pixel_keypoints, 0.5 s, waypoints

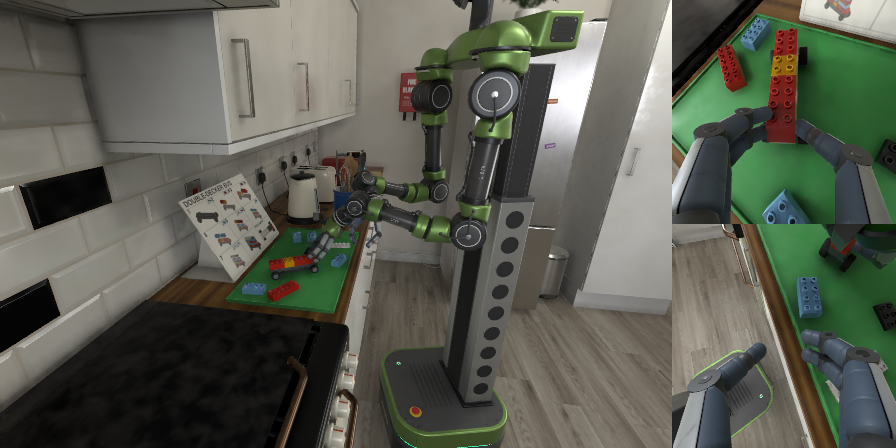R 94 64 1203, -34 92 -19, -90 -26 35, 38, tips 0 -28 145, 12 27 147, -12 27 147. L -82 107 1109, -58 80 -11, -32 -11 94, 23, tips 0 18 143, 12 -21 145, -12 -23 146. Base. Camera 1460, 0 -94 -35

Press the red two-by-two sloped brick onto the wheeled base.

R535480500533529498516520501t500500500i500500500m500500500 L498511500475552498477554511t500475489i500522492m500524491 B500500500
